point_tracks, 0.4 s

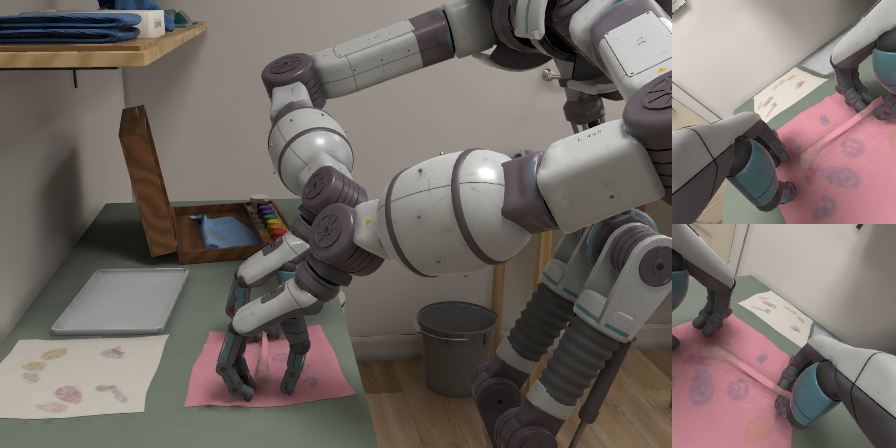R -116 178 1265, -1 96 29, -99 3 -12, 13, tips 23 46 150, 30 76 153, 6 81 153. L -99 229 1087, 0 96 28, 100 -1 2, 34, tips 21 -31 153, 30 -85 155, 6 -86 155. Base. Camera 553, 0 -96 -29
0: (264.5, 261.4, 1.231)
1: (275.7, 328.3, 1.267)
2: (256.2, 329.2, 1.263)
3: (0.023, 0.046, 0.150)
4: (0.030, 0.076, 0.153)
5: (0.006, 0.081, 0.153)
10: (264.5, 304.6, 1.053)
11: (285.6, 381.5, 1.088)
12: (248.0, 381.9, 1.087)
13: (0.021, -0.031, 0.153)
14: (0.030, -0.085, 0.155)
15: (0.006, -0.086, 0.155)
base: (0.000, 0.000, 0.000)

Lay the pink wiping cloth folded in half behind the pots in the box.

0: (264.0, 262.0, 1.231)
1: (273.1, 329.0, 1.267)
2: (258.3, 329.7, 1.264)
3: (0.022, 0.049, 0.150)
4: (0.030, 0.072, 0.153)
5: (0.006, 0.076, 0.153)
10: (264.0, 306.0, 1.054)
11: (287.4, 382.7, 1.088)
12: (245.9, 383.5, 1.087)
13: (0.021, -0.029, 0.153)
14: (0.030, -0.092, 0.156)
15: (0.006, -0.088, 0.155)
